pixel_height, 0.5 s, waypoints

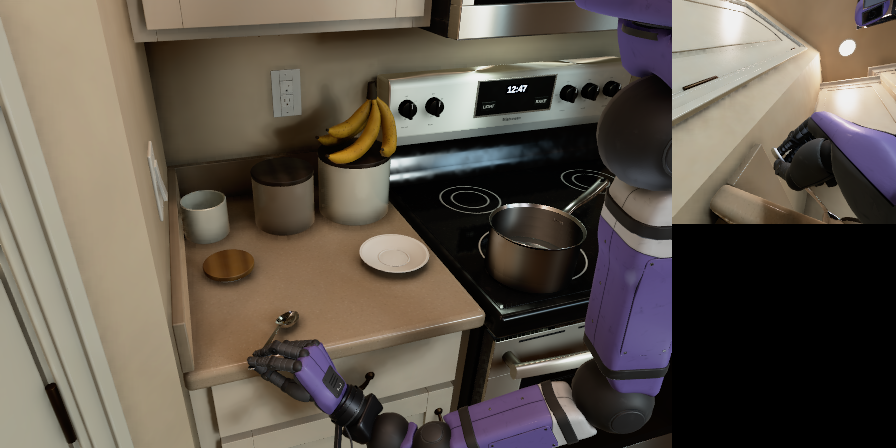R -122 580 575, -94 5 35, -6 -100 -2, 0, tips 16 45 121, 23 60 122, 5 56 123, -8 29 68, -16 30 59. Base. Camera 606, 0 50 87, 100 0 0

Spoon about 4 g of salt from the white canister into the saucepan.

R258361031498500501500t501513494i500495498m500490495r500499497l500501498 B500500500
